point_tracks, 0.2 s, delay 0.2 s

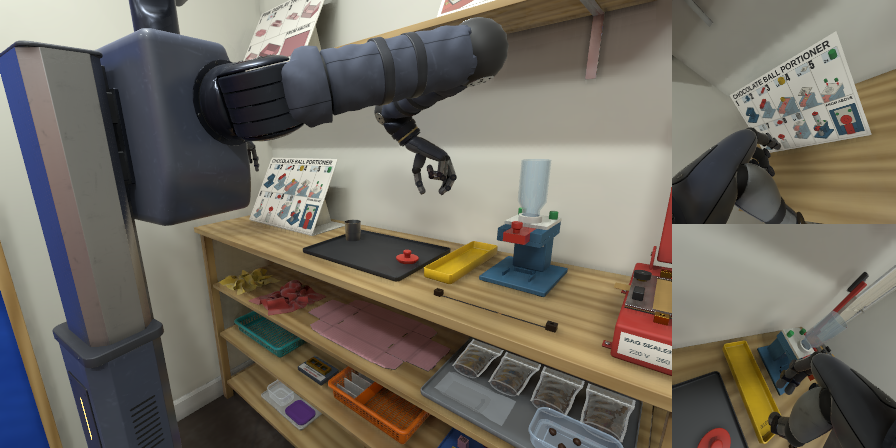R 244 -89 867, 4 97 25, 98 1 -22, 31, tips 15 25 124, 24 71 125, 6 71 125, -10 40 66, -21 39 59. L -298 -182 1154, 4 97 26, -31 26 -92, 72, tips 15 12 123, 15 -105 123, 6 -44 74, -10 -40 66, -21 -39 60. Base. Camera 348, -4 -97 -25
0: (432.0, 139.7, 0.837)
1: (420.4, 188.2, 0.872)
2: (441.3, 188.0, 0.861)
3: (0.015, 0.025, 0.124)
4: (0.024, 0.071, 0.125)
5: (0.006, 0.071, 0.125)
6: (-0.010, 0.040, 0.066)
7: (-0.021, 0.039, 0.059)
10: (243.3, 132.7, 1.123)
11: (239.5, 170.8, 1.112)
12: (254.3, 167.8, 1.196)
13: (0.015, 0.012, 0.123)
14: (0.015, -0.105, 0.123)
15: (0.006, -0.044, 0.074)
16: (-0.010, -0.040, 0.066)
17: (-0.021, -0.039, 0.060)
base: (0.000, 0.000, 0.000)

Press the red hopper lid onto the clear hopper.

0: (411.8, 172.2, 0.877)
1: (400.6, 217.6, 0.910)
2: (421.9, 217.2, 0.904)
3: (0.015, 0.022, 0.124)
4: (0.024, 0.073, 0.126)
5: (0.006, 0.072, 0.125)
6: (-0.010, 0.040, 0.067)
7: (-0.022, 0.039, 0.060)
13: (0.015, 0.013, 0.122)
15: (0.006, -0.044, 0.073)
